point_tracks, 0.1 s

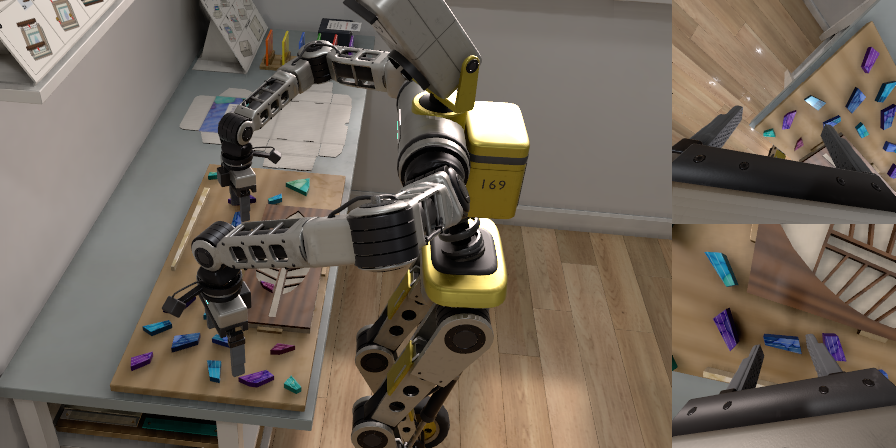R -222 -37 1752, -3 80 60, 42 55 -72, 60. L -185 201 1263, -3 80 60, -45 -54 71, 110. Base. Camera 1097, 3 -80 -60
0: (236.7, 163.0, 1.680)
1: (233.6, 197.8, 1.781)
2: (244.9, 216.3, 1.723)
10: (219.9, 289.3, 1.192)
11: (211.2, 318.5, 1.309)
12: (238.1, 369.7, 1.217)
base: (0.000, 0.000, 0.000)

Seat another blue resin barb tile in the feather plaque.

0: (235.8, 165.5, 1.687)
1: (233.0, 199.7, 1.788)
2: (243.5, 218.5, 1.730)
10: (219.9, 289.3, 1.192)
11: (211.3, 318.6, 1.309)
12: (238.1, 369.7, 1.217)
